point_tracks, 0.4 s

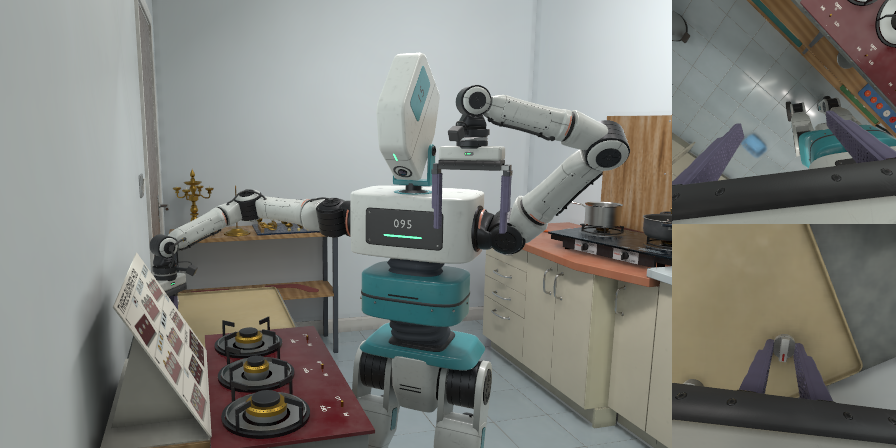R -482 317 1696, 1 98 17, -37 16 -91, 32. L 284 2 1249, 1 99 17, -90 -7 44, 128. Base. Camera 638, -1 -98 -18
0: (165.6, 292.5, 1.675)
1: (173.6, 329.6, 1.720)
2: (162.2, 335.6, 1.673)
10: (470.3, 167.4, 1.229)
11: (434.9, 221.6, 1.282)
12: (504.2, 226.2, 1.217)
base: (0.000, 0.000, 0.000)

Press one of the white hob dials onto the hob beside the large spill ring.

0: (165.6, 292.4, 1.675)
1: (170.1, 331.3, 1.705)
2: (165.7, 333.6, 1.687)
10: (470.3, 167.4, 1.229)
11: (434.9, 221.6, 1.282)
12: (504.2, 226.3, 1.217)
